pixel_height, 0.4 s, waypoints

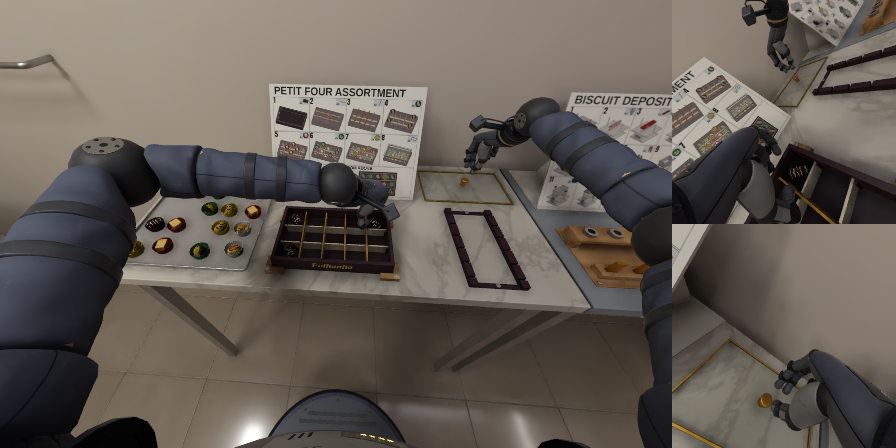R 404 409 596, 0 100 1, 7 -1 100, 14, tips 15 32 124, 24 62 125, 7 61 125, -10 40 66, -21 39 59. L 95 436 419, 9 99 12, -62 15 -77, 29, tips 16 -17 107, 17 -77 108, 6 -44 70, -10 -42 61, -22 -40 56. Base. Head 2 48. Camera 485, 0 74 67, 100 0 0

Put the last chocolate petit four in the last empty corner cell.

R471166077500500500499t500500500i501500500m500500500r500500500l500500500 L313213055496495502501t500500500i499500500m500500503r500502505l500500502
